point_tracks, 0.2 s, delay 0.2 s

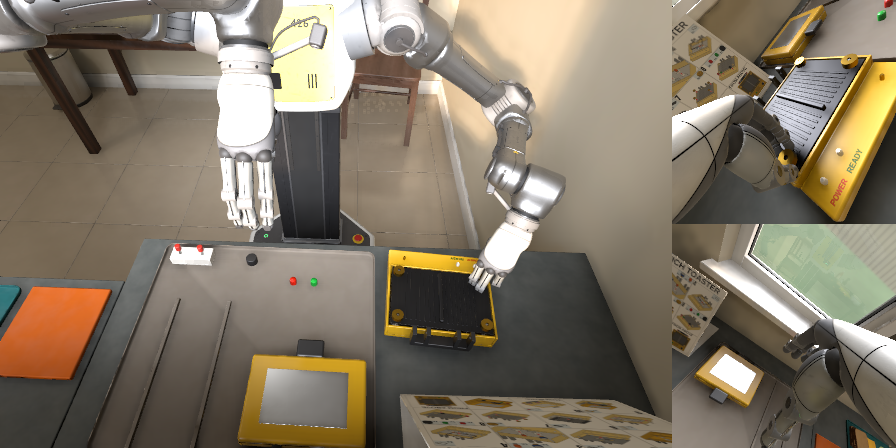R -94 -52 553, 0 64 77, -4 77 -64, 104, tips 9 -10 133, 25 112 135, 7 113 135, -11 113 131. L 327 119 899, 1 64 77, 59 -63 51, 18, tips 16 -33 134, 25 -68 135, 7 -67 135, -11 -45 64. Base. Camera 836, 0 -64 -77
0: (252.8, 111.6, 0.461)
1: (273.0, 155.9, 0.593)
2: (259.4, 219.9, 0.514)
3: (0.009, -0.010, 0.133)
4: (0.025, 0.112, 0.135)
5: (0.007, 0.113, 0.135)
6: (-0.011, 0.113, 0.131)
10: (496.9, 244.4, 0.807)
11: (484.3, 270.5, 0.909)
12: (477.5, 282.2, 0.890)
13: (0.016, -0.033, 0.134)
14: (0.025, -0.068, 0.135)
15: (0.007, -0.067, 0.135)
16: (-0.011, -0.045, 0.064)
base: (0.000, 0.000, 0.000)

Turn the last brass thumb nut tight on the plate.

0: (252.6, 112.2, 0.461)
1: (272.9, 156.3, 0.592)
2: (259.3, 220.5, 0.514)
10: (497.2, 244.7, 0.807)
11: (485.5, 276.2, 0.900)
12: (475.5, 276.7, 0.899)
13: (0.016, -0.038, 0.133)
14: (0.025, -0.066, 0.135)
15: (0.007, -0.065, 0.134)
